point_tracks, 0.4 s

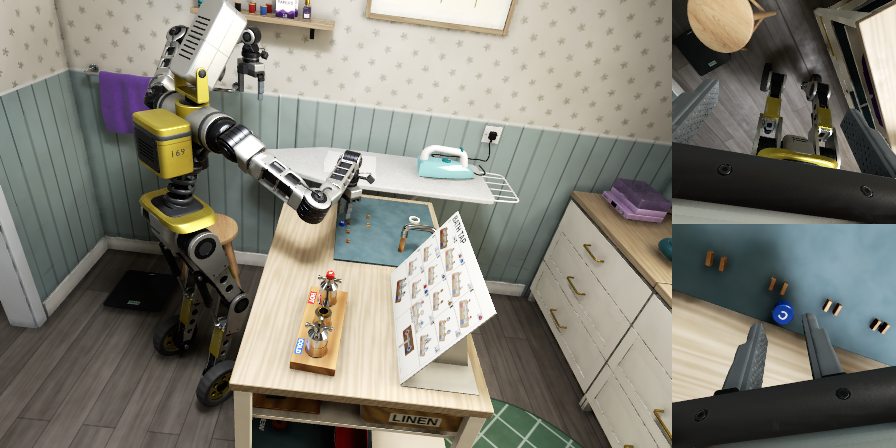R 29 -41 1554, -11 84 53, 54 50 -68, 33. L -335 -515 1672, -11 84 53, 73 43 -53, 110. Base. Camera 852, 11 -84 -53
0: (347.3, 182.6, 1.490)
1: (339.1, 208.4, 1.572)
2: (347.0, 215.4, 1.536)
10: (249.8, 60.0, 1.608)
11: (260.2, 96.4, 1.637)
12: (239.7, 87.5, 1.706)
base: (0.000, 0.000, 0.000)

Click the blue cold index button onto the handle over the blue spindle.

0: (347.0, 183.2, 1.491)
1: (338.8, 208.9, 1.573)
2: (346.9, 215.9, 1.538)
